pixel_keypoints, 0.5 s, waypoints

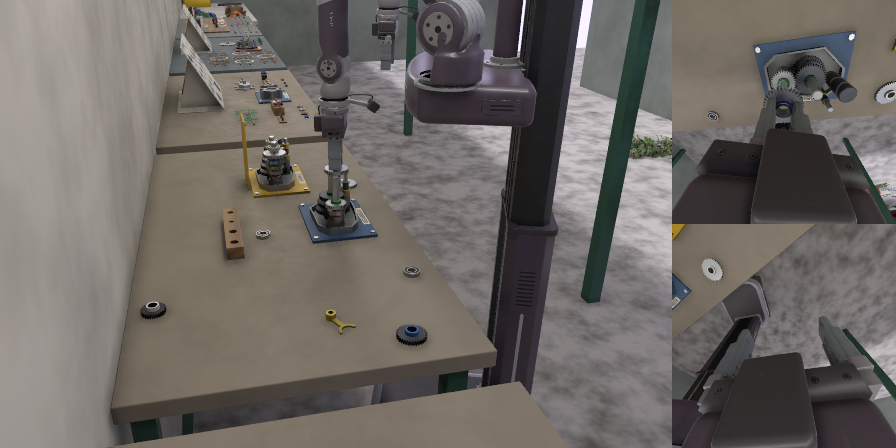R 153 -478 1803, 1 91 42, 18 -42 89, 94. L -1 -143 1418, 2 91 42, 9 -42 90, 24. Base. Camera 648, -1 -90 -43

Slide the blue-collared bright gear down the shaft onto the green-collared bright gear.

R551195500 L497341504498414496498418511 B500500500
